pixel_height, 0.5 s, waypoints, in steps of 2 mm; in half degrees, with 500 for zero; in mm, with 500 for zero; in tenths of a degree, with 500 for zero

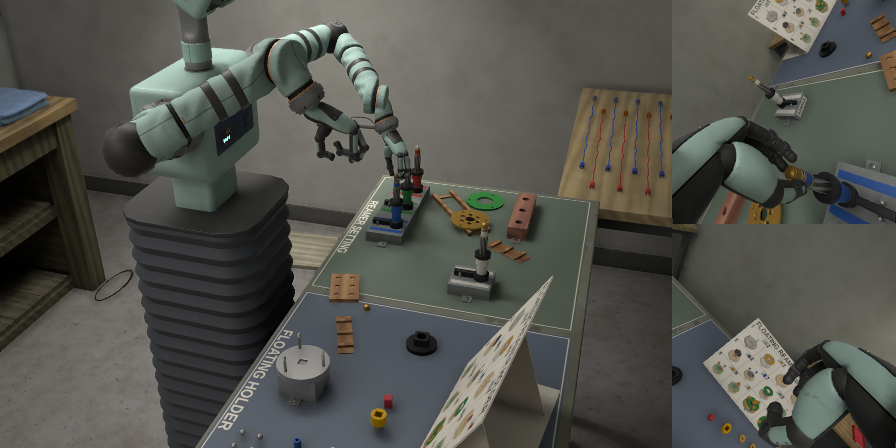R -9 560 1220, 0 100 0, 94 0 -35, 14, tips 14 21 91, 14 58 92, 5 36 62. L 128 871 1815, -1 100 1, -61 -2 79, 19, tips 12 -24 105, 20 -55 106, 5 -55 105. Base. Camera 1952, -2 49 87, 100 3 0

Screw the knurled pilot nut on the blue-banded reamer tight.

R340161696500500500501t500499500i500500500m500500500 L395173540499382498488t500494500i500507500m500505500 B500500500
